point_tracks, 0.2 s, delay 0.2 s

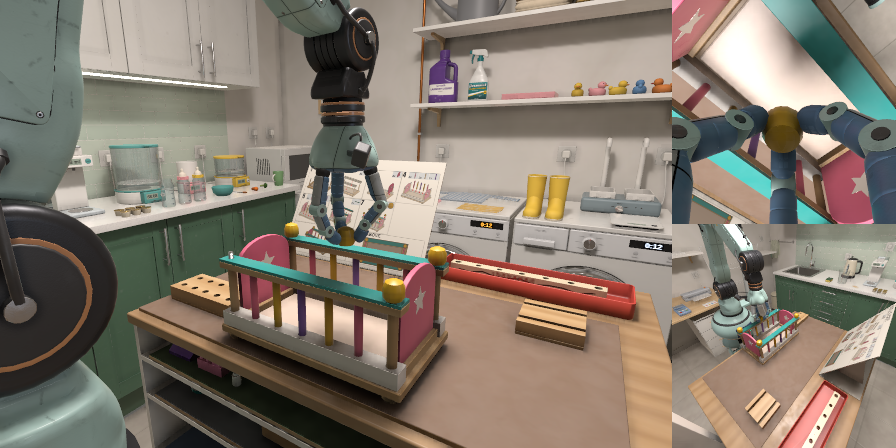R 13 12 558, 2 97 24, -95 -5 30, 21, tips 0 -20 146, 16 9 146, -15 8 146. Base. Camera 354, -1 -97 -24
0: (342.3, 146.4, 0.529)
1: (357.6, 231.9, 0.552)
2: (330.3, 230.2, 0.564)
3: (0.000, -0.020, 0.146)
4: (0.016, 0.009, 0.146)
5: (-0.015, 0.008, 0.146)
base: (0.000, 0.000, 0.000)

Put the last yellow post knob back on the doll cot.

0: (268.2, 150.0, 0.566)
1: (280.4, 229.4, 0.594)
2: (263.7, 229.1, 0.596)
3: (0.000, -0.008, 0.140)
4: (0.000, 0.000, 0.138)
5: (0.000, 0.000, 0.138)
